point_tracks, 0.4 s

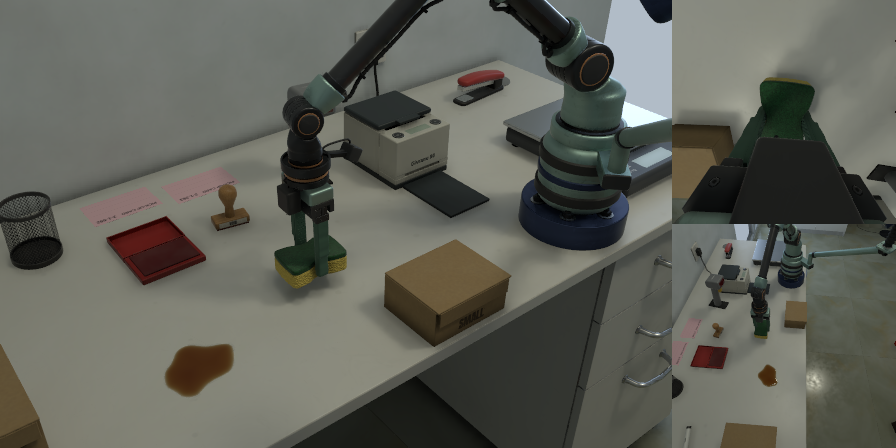R -37 51 1133, 3 83 56, -55 -45 70, 49. Camera 721, -1 -83 -55
0: (306.3, 188.7, 1.066)
1: (322.4, 268.2, 1.109)
2: (298.4, 246.0, 1.157)

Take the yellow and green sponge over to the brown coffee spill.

0: (250.4, 204.1, 1.036)
1: (264.6, 286.3, 1.077)
2: (250.1, 260.9, 1.129)
